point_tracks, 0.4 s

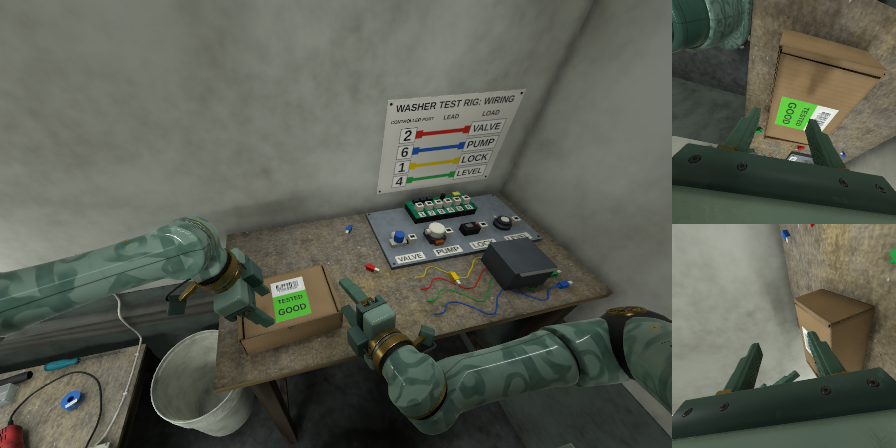R 22 145 533, -46 -39 80, 6 88 46, 60. L -139 159 531, 35 61 71, -30 -65 70, 60. Base. Head -13 42. Camera 614, 0 -74 -67
0: (383.1, 342.2, 0.437)
1: (345.3, 281.0, 0.514)
2: (347.1, 311.9, 0.551)
10: (224.5, 275.2, 0.446)
11: (261.5, 287.6, 0.559)
12: (266.2, 322.7, 0.503)
base: (0.000, 0.000, 0.000)
head: (-0.232, 0.739)

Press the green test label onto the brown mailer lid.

0: (382.9, 341.9, 0.437)
1: (345.2, 280.8, 0.515)
2: (347.0, 311.7, 0.552)
10: (161.3, 288.1, 0.383)
11: (217.5, 299.6, 0.496)
12: (217.0, 341.4, 0.439)
head: (-0.230, 0.740)
